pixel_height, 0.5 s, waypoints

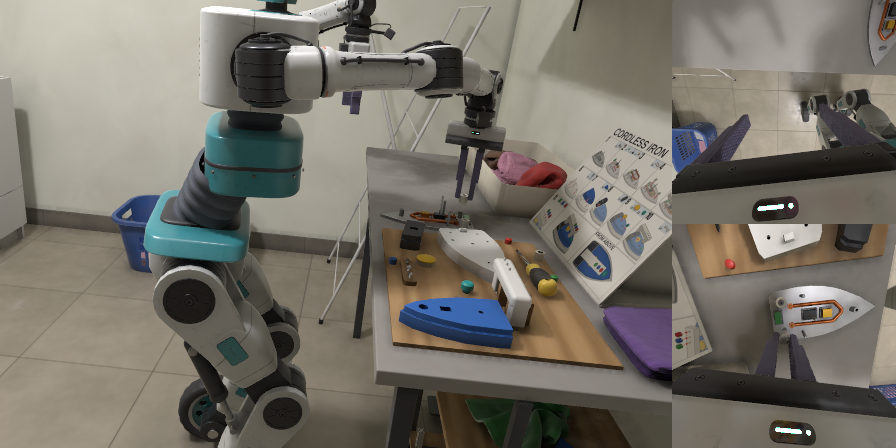R 348 381 1266, 0 100 0, -96 0 30, 18. L 63 240 1530, 0 100 0, 14 0 -99, 128. Base. Camera 451, 4 36 93, 100 -10 0

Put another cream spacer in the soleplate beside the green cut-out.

R461203044500500500482 L349104211 B500500500
